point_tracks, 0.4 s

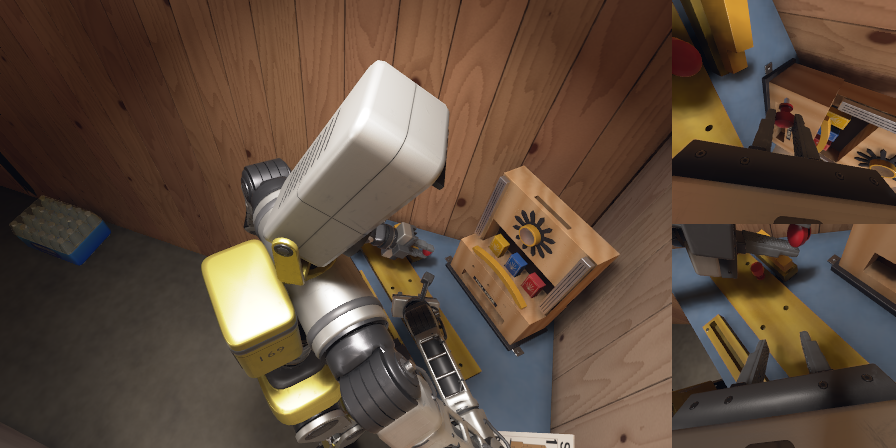R 204 201 1053, 8 -7 99, 99 8 -7, 44. L 260 78 1109, 88 30 37, 48 -57 -67, 24. Base. Camera 1018, -1 -61 -79
0: (415.0, 308.9, 0.933)
1: (397.4, 295.2, 1.055)
2: (421.0, 297.4, 1.051)
10: (390.7, 238.0, 1.064)
11: (429.9, 246.0, 1.094)
12: (420.2, 254.0, 1.123)
base: (0.000, 0.000, 0.000)

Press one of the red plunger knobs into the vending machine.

0: (415.0, 308.8, 0.933)
1: (397.4, 295.1, 1.055)
2: (421.0, 297.3, 1.050)
10: (404.8, 249.8, 1.054)
11: (444.3, 259.6, 1.076)
12: (440.2, 261.7, 1.093)
